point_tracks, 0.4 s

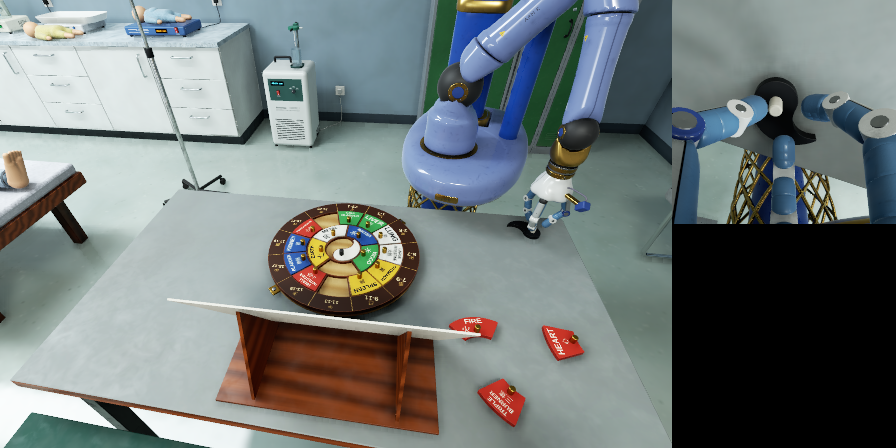R 527 -7 912, 2 76 65, -97 -14 20, 29, tips 0 -22 146, 20 11 147, -20 11 146. Base. Camera 659, -3 -76 -65
0: (553.3, 182.4, 0.833)
1: (545.7, 221.8, 0.907)
2: (525.4, 219.1, 0.917)
3: (0.000, -0.022, 0.146)
4: (0.020, 0.011, 0.147)
5: (-0.020, 0.011, 0.146)
base: (0.000, 0.000, 0.000)

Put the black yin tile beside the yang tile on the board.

0: (553.7, 181.9, 0.839)
1: (546.3, 220.9, 0.913)
2: (526.0, 218.3, 0.923)
5: (-0.019, 0.011, 0.146)
